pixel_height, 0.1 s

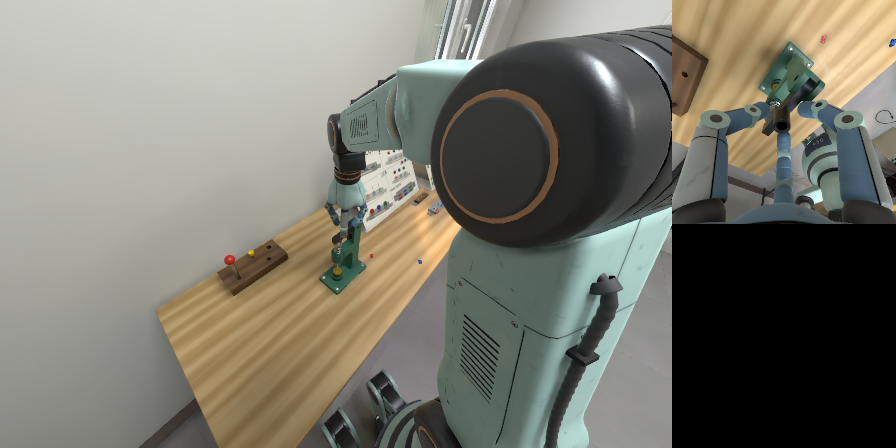R 25 414 447, -1 100 2, 80 2 -60, 38, tips 0 -27 146, 23 13 147, -24 13 146. Base. Head -35 42. Camera 640, 0 67 74, 100 0 0

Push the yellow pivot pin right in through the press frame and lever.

R344224230500500500501t500500500i501500500m500500500 B500500500 E500500
